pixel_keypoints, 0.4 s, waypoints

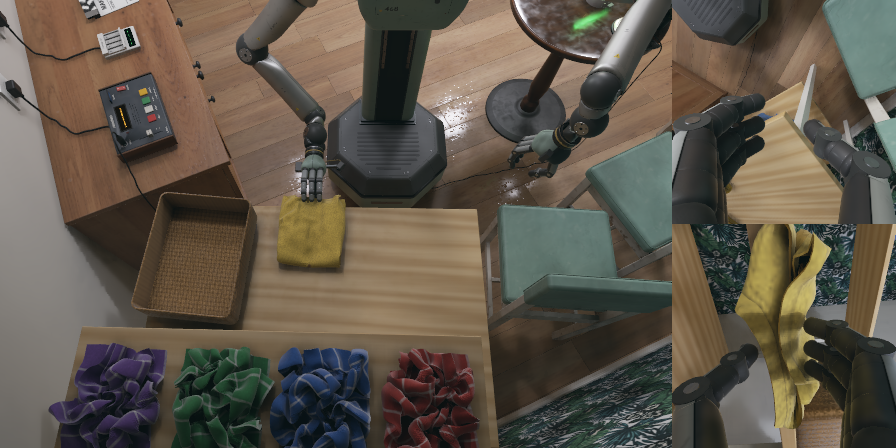R -71 -71 1406, -2 92 -39, -3 -39 -92, 42, tips 0 -34 145, 23 26 147, 0 26 147, -23 26 146. L 508 -157 1245, -23 31 92, 73 68 -5, 36, tips 0 28 145, 23 -26 146, 0 -26 147, -23 -26 146. Base. Camera 2008, -3 -38 -93

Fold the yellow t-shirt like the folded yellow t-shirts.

R477411496477468492475458501t500508500i500492500m500492500r500492500 L717380500696424500678399500t500501500i500500500m500500500r500500500 B500500500
